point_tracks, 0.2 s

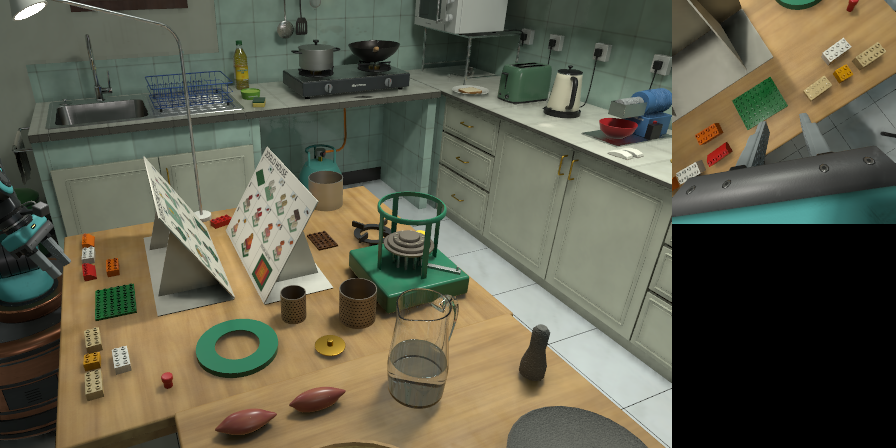R -633 97 1207, 48 76 43, 4 47 -88, 43. Base. Camera 811, 1 -88 -47
0: (19.5, 225.5, 1.156)
1: (64.0, 258.1, 1.235)
2: (52.4, 273.1, 1.179)
base: (0.000, 0.000, 0.000)

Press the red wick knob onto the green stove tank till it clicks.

0: (19.5, 225.4, 1.156)
1: (64.0, 258.0, 1.235)
2: (52.4, 273.0, 1.180)
